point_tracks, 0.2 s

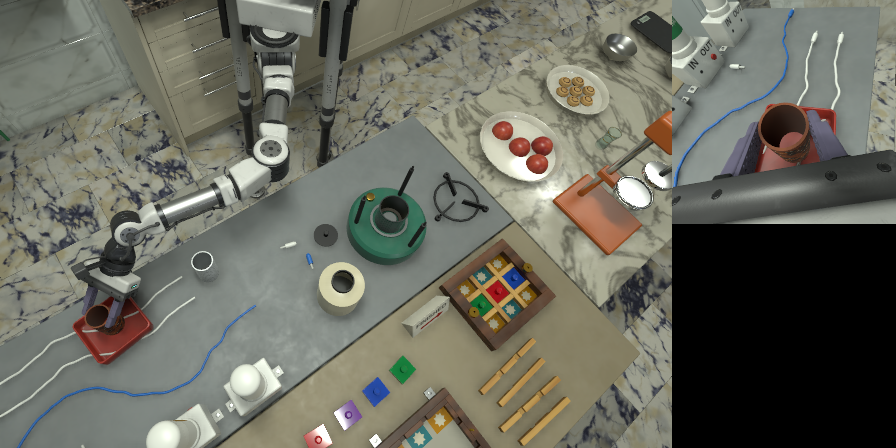R -542 209 932, -41 89 21, -90 -43 10, 53. Base. Camera 1104, 10 -43 -90
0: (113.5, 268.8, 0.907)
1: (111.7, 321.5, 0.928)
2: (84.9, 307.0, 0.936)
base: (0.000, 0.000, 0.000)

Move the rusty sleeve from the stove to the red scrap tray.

0: (117.0, 271.7, 0.925)
1: (113.2, 322.3, 0.947)
2: (90.6, 310.0, 0.953)
